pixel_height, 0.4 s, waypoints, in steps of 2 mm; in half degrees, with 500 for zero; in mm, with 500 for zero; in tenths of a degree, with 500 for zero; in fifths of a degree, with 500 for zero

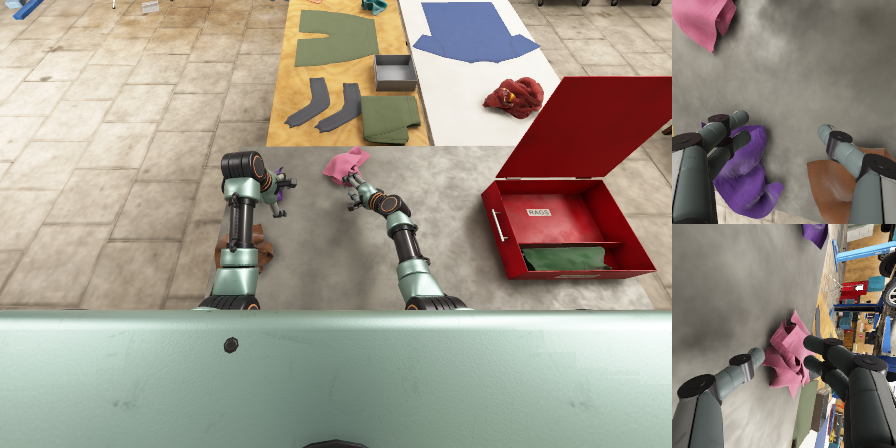R 47 718 508, -50 51 70, -26 -86 44, 39, tips 0 -28 145, 12 28 147, -12 28 147. L -162 653 415, 17 95 26, 2 26 -97, 70, tips 0 44 146, 12 -43 147, -12 -42 147. Base. Head 0 63. Camera 1637, 0 89 45, 100 0 0

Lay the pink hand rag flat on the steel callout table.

R343183452500498501501t500499500i500501500m500500500 L283199492500500500501t500500500i500500500m500500500 B500500500 E500500
